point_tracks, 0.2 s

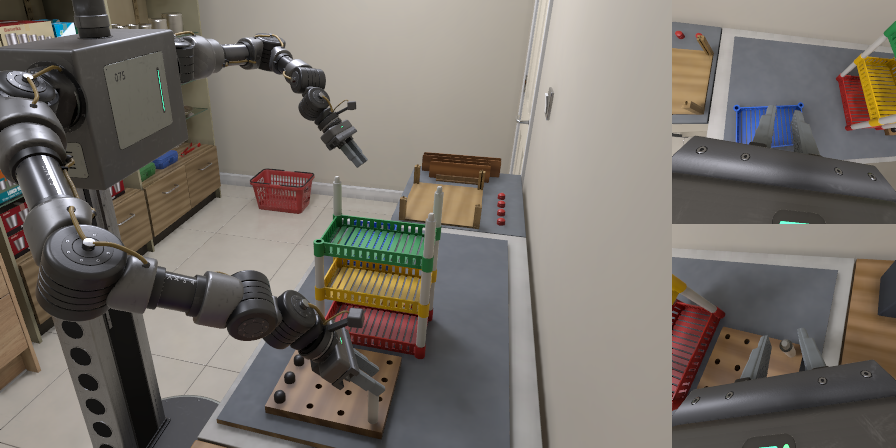R 67 274 905, 71 58 40, 15 44 -89, 38. L 69 -181 1460, 63 77 2, -47 40 -79, 24. Base. Camera 781, -1 -90 -45
0: (324.2, 344.9, 0.856)
1: (369.3, 366.3, 0.931)
2: (376.3, 389.6, 0.879)
10: (332.7, 127.2, 1.458)
11: (355.9, 162.2, 1.443)
12: (362.5, 157.5, 1.477)
base: (0.000, 0.000, 0.000)

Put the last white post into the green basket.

0: (330.3, 357.1, 0.871)
1: (374.3, 377.3, 0.945)
2: (381.4, 400.8, 0.893)
10: (332.8, 127.3, 1.458)
11: (356.0, 162.2, 1.443)
12: (362.6, 157.6, 1.477)
